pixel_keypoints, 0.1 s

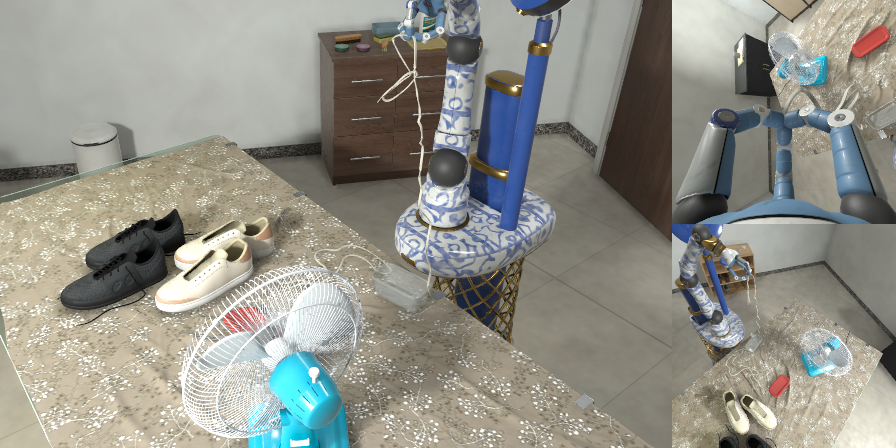R 157 -394 1371, -42 87 -27, 35 43 83, 0, tips 0 -8 134, 6 5 134, -7 4 134. Camera 1154, 0 -83 -55

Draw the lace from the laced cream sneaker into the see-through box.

R592149503570210508571215504t500508494i490493491m510494492
